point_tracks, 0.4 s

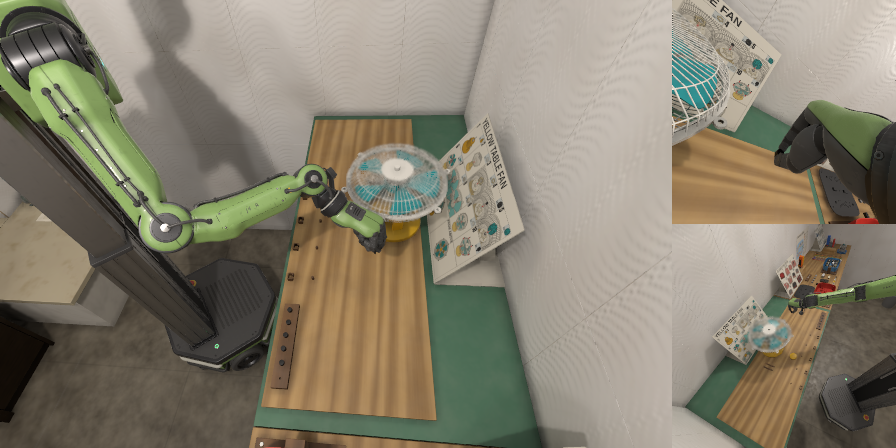R 88 55 813, 24 74 63, 88 11 -46, 0, tips 15 37 125, 16 59 125, 7 45 63, -10 43 56. Base. Camera 887, -7 -61 -79
0: (362.6, 207.3, 0.737)
1: (368.1, 245.5, 0.818)
2: (376.0, 246.7, 0.809)
3: (0.015, 0.037, 0.125)
4: (0.016, 0.059, 0.125)
5: (0.007, 0.045, 0.063)
6: (-0.010, 0.043, 0.056)
base: (0.000, 0.000, 0.000)

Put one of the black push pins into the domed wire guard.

0: (376.0, 176.7, 0.719)
1: (375.8, 214.4, 0.811)
2: (383.1, 217.4, 0.801)
3: (0.017, 0.055, 0.118)
4: (0.019, 0.041, 0.119)
5: (0.007, 0.044, 0.063)
